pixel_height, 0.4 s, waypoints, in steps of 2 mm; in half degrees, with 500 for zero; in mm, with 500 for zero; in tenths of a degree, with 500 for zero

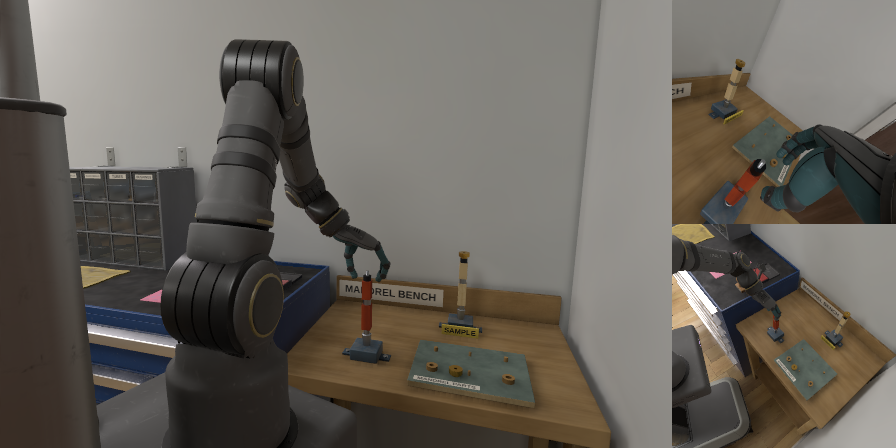R 62 246 810, 9 98 20, 96 -3 -29, 38, tips 12 14 104, 20 65 105, 6 65 105. Base. Camera 1217, 0 17 99, 100 0 0

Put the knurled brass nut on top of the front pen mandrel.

R393276491493440497501t500500500i500500500m500500500 B501500500
